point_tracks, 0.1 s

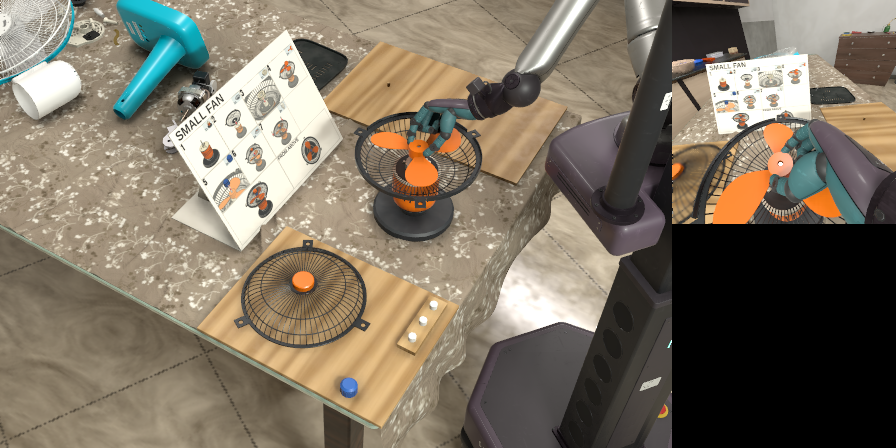R 173 -163 1766, -51 81 28, -62 -58 53, 20, tips 15 23 124, 15 70 125, 6 45 63, -10 43 56, -22 42 51. Base. Camera 1391, -1 -68 -74
0: (450.7, 94.2, 1.731)
1: (425.6, 149.1, 1.755)
2: (412.4, 138.8, 1.776)
3: (0.015, 0.023, 0.124)
4: (0.015, 0.070, 0.125)
5: (0.006, 0.045, 0.063)
6: (-0.010, 0.043, 0.056)
7: (-0.022, 0.042, 0.051)
base: (0.000, 0.000, 0.000)

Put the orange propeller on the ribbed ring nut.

0: (449.9, 99.7, 1.743)
1: (422.4, 152.1, 1.770)
2: (414.3, 145.8, 1.784)
3: (0.016, 0.030, 0.123)
4: (0.016, 0.063, 0.124)
6: (-0.011, 0.042, 0.056)
